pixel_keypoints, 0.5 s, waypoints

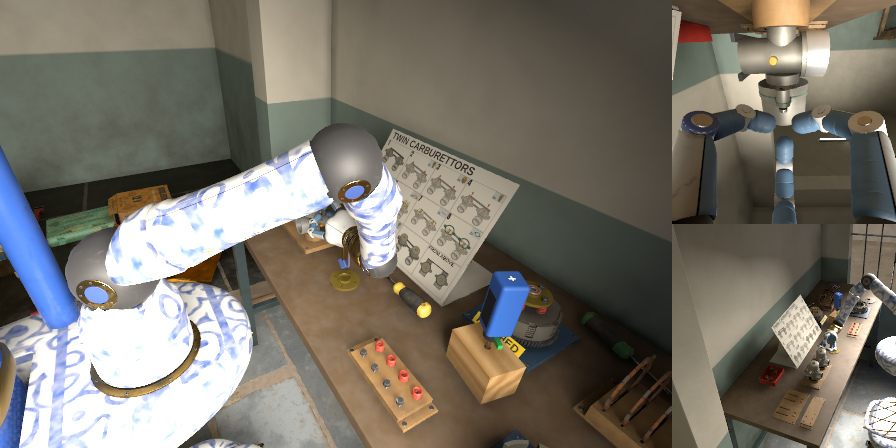R -34 -32 919, -48 -41 78, -75 -26 -60, 18, tips 0 -18 133, 15 8 133, -14 9 133. Base. Camera 1410, 2 -85 -52

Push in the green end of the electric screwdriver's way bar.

R517510454499483461485474455t500500500i501500500m500500500 B500500500
